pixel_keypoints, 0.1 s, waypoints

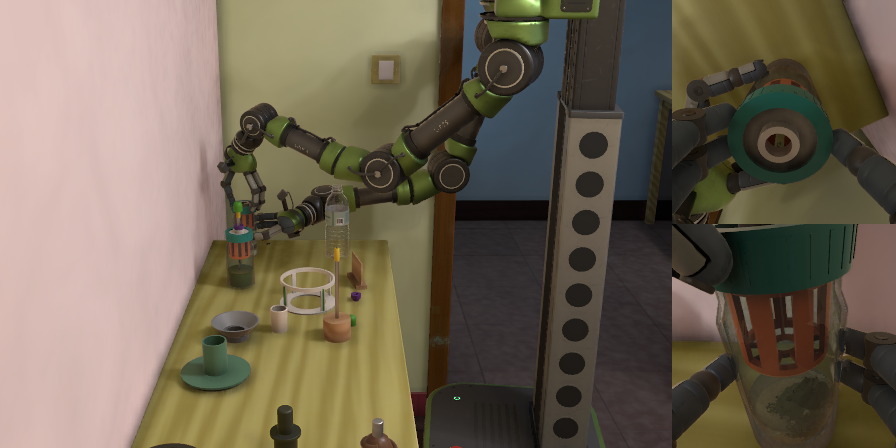R -232 21 2218, -96 25 -9, -17 -33 93, 59, tips 0 -36 144, 12 39 146, -12 40 146. L -239 -53 2194, 3 95 32, -81 -17 56, 58, tips 0 36 145, 12 -38 147, -12 -39 147. Camera 823, 0 -94 -33

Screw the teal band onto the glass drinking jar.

R455493500412517503410504497t500533489i500471493m500471493 L404401500399465499415471502t500479494i500519496m500519496
